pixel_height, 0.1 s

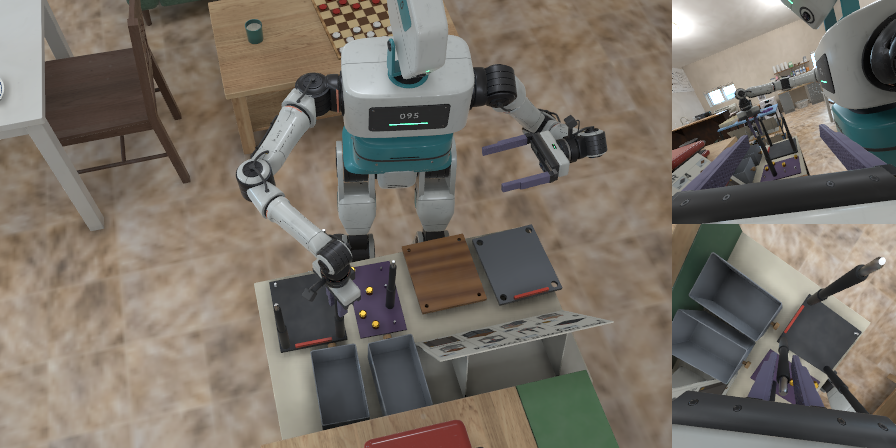R -43 1628 747, 0 100 1, -60 0 80, 27. L 364 1486 1059, -97 7 -23, -22 19 96, 128. Base. Camera 1819, -3 85 52, 100 3 0

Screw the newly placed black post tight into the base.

R337305192499443499500 L495167334500500500500
